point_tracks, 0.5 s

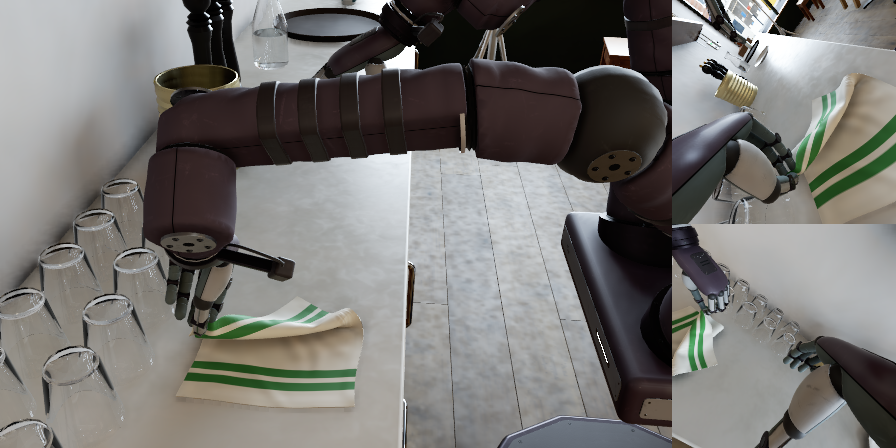R 28 -120 908, 0 86 52, -99 -5 10, 114, tips 15 -24 137, 21 109 141, 4 109 141, -13 110 136, -28 111 118. L -155 111 774, -25 81 52, -10 52 -85, 0, tips 15 -32 140, 21 -46 142, 4 -43 141, -13 -43 136, -27 -45 121. Camera 554, 0 -86 -52
0: (356.7, 49.3, 0.846)
1: (404.5, 138.0, 0.901)
2: (307.2, 133.8, 0.914)
3: (0.015, -0.024, 0.137)
4: (0.021, 0.109, 0.141)
5: (0.004, 0.109, 0.141)
6: (-0.013, 0.110, 0.136)
7: (-0.028, 0.111, 0.118)
10: (218.9, 235.4, 0.711)
11: (200.2, 323.3, 0.765)
12: (204.7, 312.4, 0.783)
13: (0.015, -0.032, 0.140)
14: (0.021, -0.046, 0.142)
15: (0.004, -0.043, 0.141)
16: (-0.013, -0.043, 0.136)
17: (-0.027, -0.045, 0.121)

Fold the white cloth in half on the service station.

0: (356.7, 49.4, 0.846)
1: (404.4, 138.1, 0.901)
2: (307.1, 133.9, 0.914)
10: (217.5, 272.1, 0.710)
11: (198.8, 357.5, 0.764)
12: (203.5, 345.7, 0.782)
13: (0.015, -0.040, 0.138)
14: (0.021, -0.041, 0.139)
15: (0.004, -0.040, 0.140)
